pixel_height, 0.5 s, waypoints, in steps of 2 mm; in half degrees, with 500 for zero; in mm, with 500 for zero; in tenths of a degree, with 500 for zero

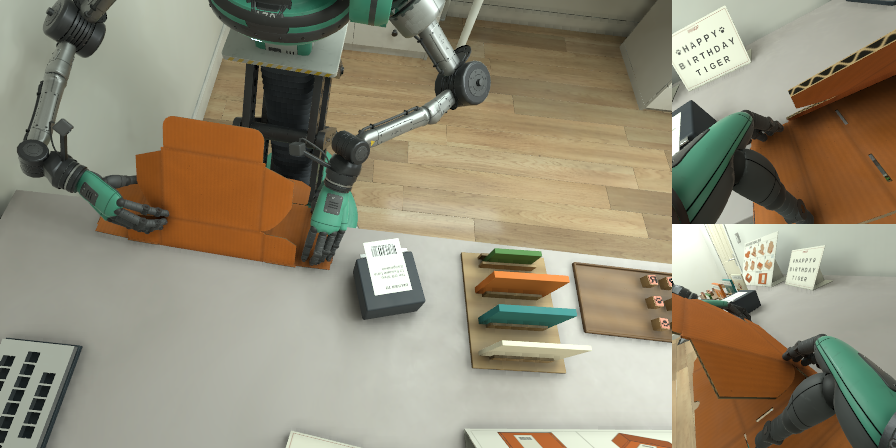R -347 771 442, 71 62 33, 48 -9 -87, 96, tips 15 -12 123, 20 98 126, 3 106 125, -13 107 122, -28 104 102. L -10 823 388, -26 96 -3, 9 6 99, 96, tips 15 16 122, 21 -106 124, 2 -112 124, -11 -107 121, -28 -104 102. Base. Camera 1689, 5 89 45, 100 -6 0

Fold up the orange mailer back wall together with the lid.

R153197454503485504500t500499500i500496501m500500500 L310236422504498500496t503477505i500500500m500519503r495500501 B500500500
